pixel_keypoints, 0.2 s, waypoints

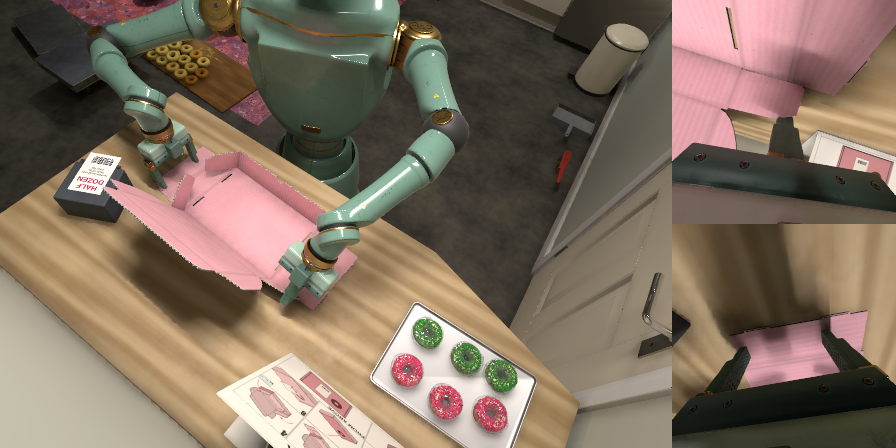R -409 -139 1052, 3 59 81, 57 -67 47, 100. L -103 158 858, -51 71 48, 75 64 -14, 0. Base. Camera 873, 8 -52 -85

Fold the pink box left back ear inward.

R326371508325446507362401509 L478532530456591535449582535 B500500500
